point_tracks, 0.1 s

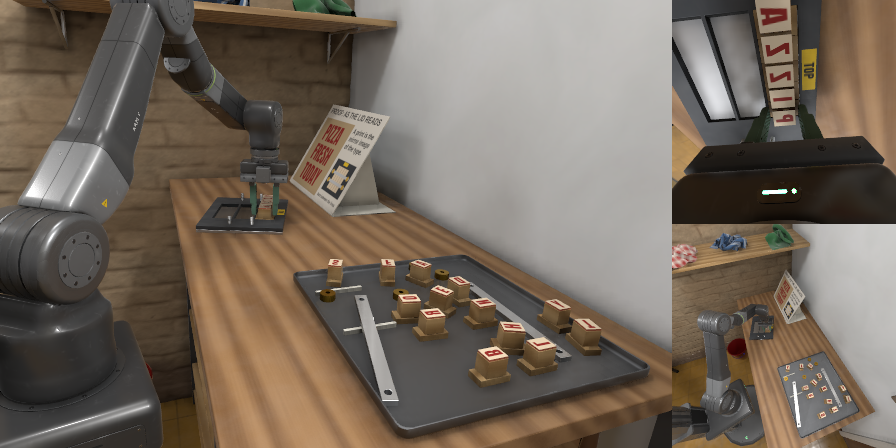R -176 -36 1154, -5 95 30, 100 3 6, 40. Base. Camera 365, 5 -95 -31
0: (263.7, 160.3, 1.118)
1: (251.5, 208.1, 1.153)
2: (275.9, 208.9, 1.156)
base: (0.000, 0.000, 0.000)

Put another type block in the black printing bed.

0: (263.8, 154.5, 1.114)
1: (251.5, 202.6, 1.149)
2: (276.0, 203.4, 1.152)
